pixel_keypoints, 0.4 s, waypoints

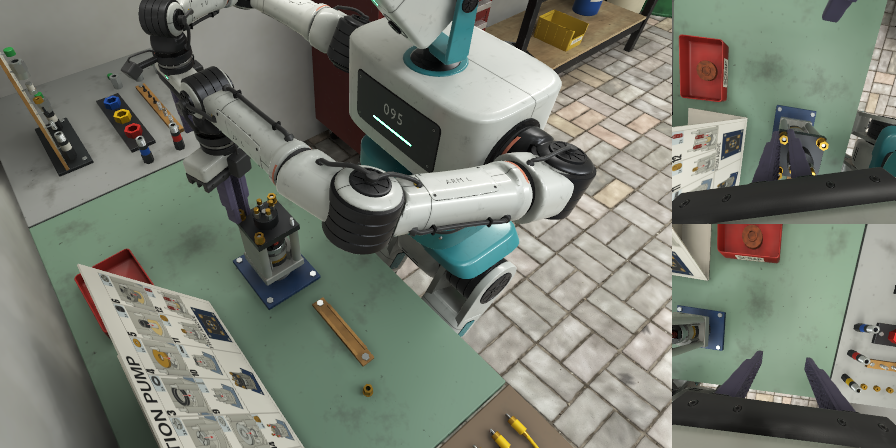R -298 -190 987, 1 65 76, -60 -60 52, 77. L -182 -22 856, 1 64 76, 57 -63 52, 14. Base. Camera 815, -1 -65 -76

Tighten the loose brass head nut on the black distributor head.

R348295499 L390411499409483488397482509 B500500500
